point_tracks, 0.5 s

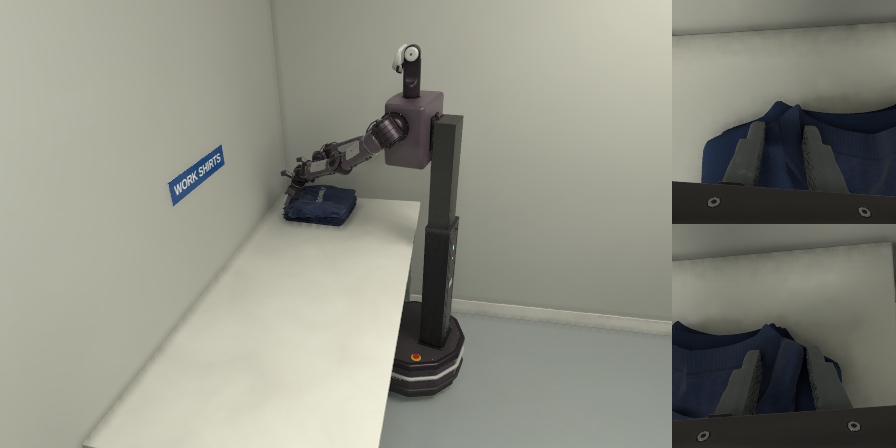R -200 -189 2584, -50 80 34, 13 -32 94, 36. L -249 -112 2446, -40 71 59, 39 -45 81, 30. Base. Camera 1909, -4 -88 -47
0: (309.3, 170.7, 2.543)
1: (297.8, 190.1, 2.558)
2: (299.8, 187.5, 2.610)
10: (295.5, 184.3, 2.376)
11: (289.7, 199.6, 2.466)
12: (285.2, 203.6, 2.426)
base: (0.000, 0.000, 0.000)

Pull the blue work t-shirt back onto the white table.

0: (309.4, 170.8, 2.543)
1: (298.0, 190.0, 2.562)
2: (299.8, 187.8, 2.606)
10: (295.4, 185.0, 2.376)
11: (289.5, 200.7, 2.464)
12: (285.4, 204.2, 2.428)
